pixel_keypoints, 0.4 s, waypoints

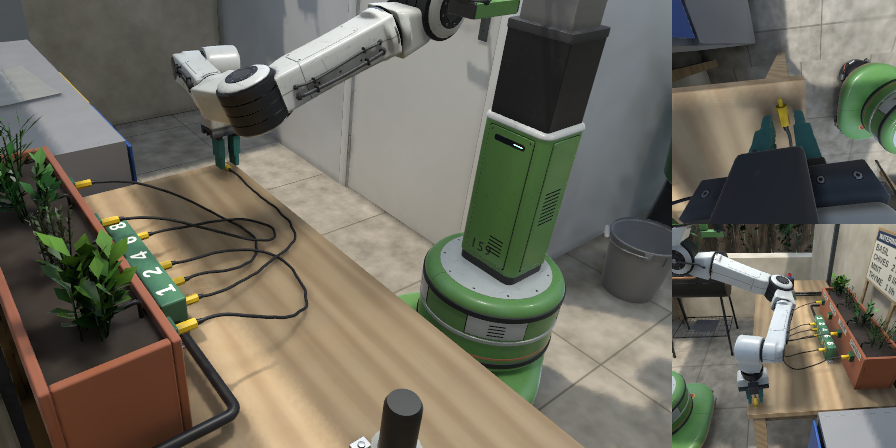R -252 -146 1318, -5 85 53, 75 -32 58, 26. Base. Camera 613, 5 -85 -53

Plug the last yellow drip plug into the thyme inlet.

R388341506387415511396412500 B500500500
